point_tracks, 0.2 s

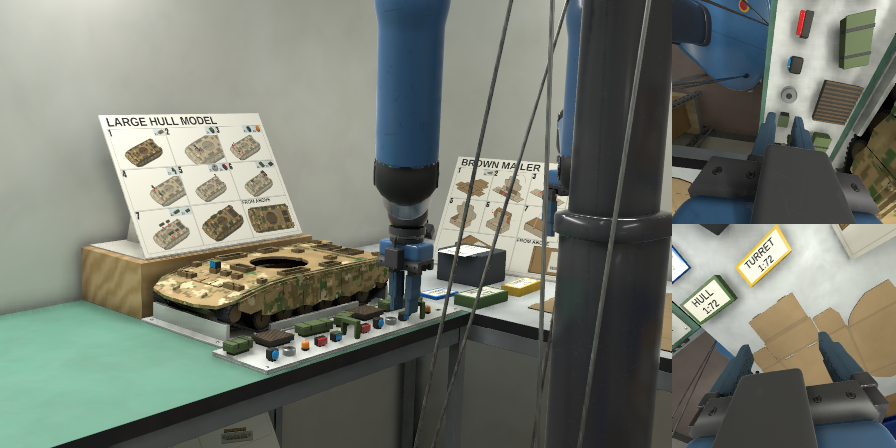R 486 10 1789, -2 99 16, 91 -4 41, 94. L 129 153 1623, -3 99 17, -74 -13 66, 25. Base. Camera 444, 3 -99 -16
0: (572.2, 170.5, 1.770)
1: (546.1, 229.2, 1.766)
2: (589.8, 226.6, 1.813)
10: (405.6, 241.8, 1.603)
11: (393.7, 301.8, 1.637)
12: (412.4, 306.4, 1.608)
base: (0.000, 0.000, 0.000)

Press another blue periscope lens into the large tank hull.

0: (572.1, 170.5, 1.770)
1: (546.0, 229.2, 1.766)
2: (589.7, 226.6, 1.813)
10: (405.4, 247.7, 1.604)
11: (393.5, 307.5, 1.639)
12: (412.2, 312.3, 1.610)
